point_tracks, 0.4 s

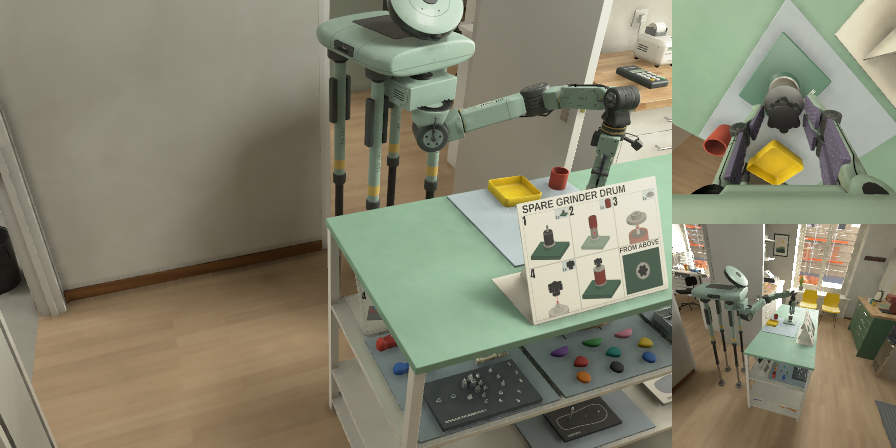R 779 -137 1744, 0 83 55, -51 47 -72, 51. Base. Camera 1891, 0 -83 -55
0: (609.0, 139.8, 1.678)
1: (600.8, 171.8, 1.770)
2: (596.1, 181.8, 1.719)
base: (0.000, 0.000, 0.000)

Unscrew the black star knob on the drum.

0: (609.0, 139.8, 1.678)
1: (599.9, 173.4, 1.761)
2: (597.0, 180.1, 1.727)
